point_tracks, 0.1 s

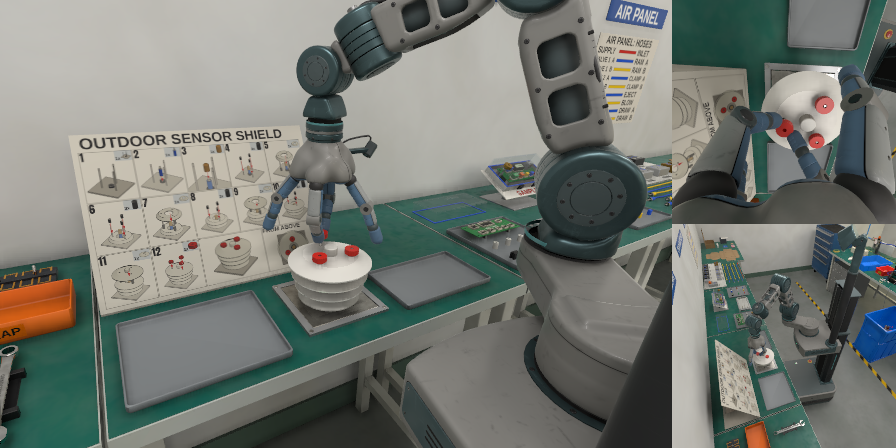R -26 9 696, -4 92 40, -20 38 -90, 17, tips 0 -17 157, 98 0 156, 0 20 157, -97 0 155. Base. Camera 411, 5 -92 -40
0: (322.4, 161.8, 0.648)
1: (322.8, 224.2, 0.713)
2: (317.9, 232.6, 0.679)
3: (0.000, -0.017, 0.157)
4: (0.098, 0.000, 0.156)
5: (0.000, 0.020, 0.157)
6: (-0.097, 0.000, 0.155)
base: (0.000, 0.000, 0.000)

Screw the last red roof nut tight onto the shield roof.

0: (322.4, 163.8, 0.650)
1: (321.8, 227.5, 0.708)
2: (318.9, 232.6, 0.688)
3: (0.000, -0.009, 0.154)
5: (0.000, 0.006, 0.150)
6: (-0.097, 0.000, 0.156)
